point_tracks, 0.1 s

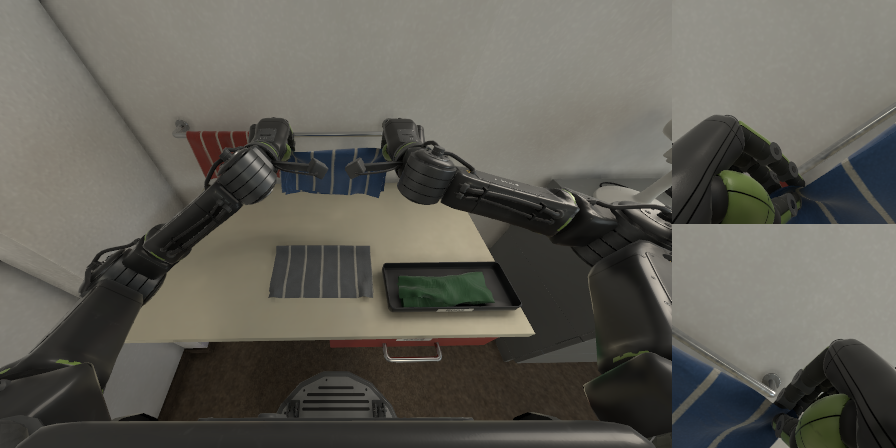R 116 -170 525, -1 1 100, 1 -100 1, 0, tips 12 46 122, 18 56 126, 3 56 124, -12 56 120, -28 51 110. L -114 -172 526, 1 1 100, 0 100 -1, 0, tips 15 -42 123, 25 -53 125, 3 -52 125, -11 -46 120, -28 -49 109. Base. Head 0 49. Camera 1358, 0 -66 -75
0: (399.4, 128.1, 0.405)
1: (384.3, 154.7, 0.525)
2: (384.3, 146.2, 0.525)
3: (0.012, 0.046, 0.122)
4: (0.018, 0.056, 0.126)
5: (0.003, 0.056, 0.124)
6: (-0.012, 0.056, 0.120)
7: (-0.028, 0.051, 0.110)
10: (272.0, 127.5, 0.406)
11: (286.7, 153.9, 0.526)
12: (286.7, 145.4, 0.526)
13: (0.015, -0.042, 0.123)
14: (0.025, -0.053, 0.125)
15: (0.003, -0.052, 0.125)
16: (-0.011, -0.046, 0.120)
17: (-0.028, -0.049, 0.109)
base: (0.000, 0.000, 0.000)
head: (-0.002, 0.850)

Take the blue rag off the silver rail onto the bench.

0: (400.8, 128.1, 0.407)
1: (385.2, 154.8, 0.527)
2: (385.3, 146.2, 0.527)
3: (0.018, 0.066, 0.112)
4: (0.019, 0.037, 0.119)
5: (0.005, 0.050, 0.121)
10: (273.6, 127.4, 0.407)
11: (287.9, 153.8, 0.527)
12: (287.9, 145.1, 0.527)
13: (0.018, -0.065, 0.112)
14: (0.020, -0.038, 0.119)
15: (0.004, -0.043, 0.121)
16: (-0.012, -0.047, 0.120)
base: (-0.005, 0.007, 0.000)
